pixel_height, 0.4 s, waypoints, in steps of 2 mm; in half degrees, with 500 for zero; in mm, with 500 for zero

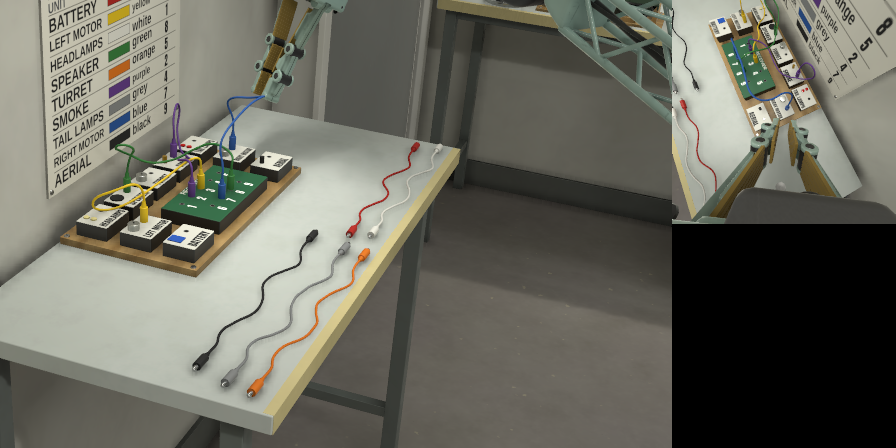R -66 652 1839, -33 91 -25, -62 -1 79, 19. Camera 1577, 3 44 90, 100 -8 0

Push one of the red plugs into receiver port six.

R311072474532477466504
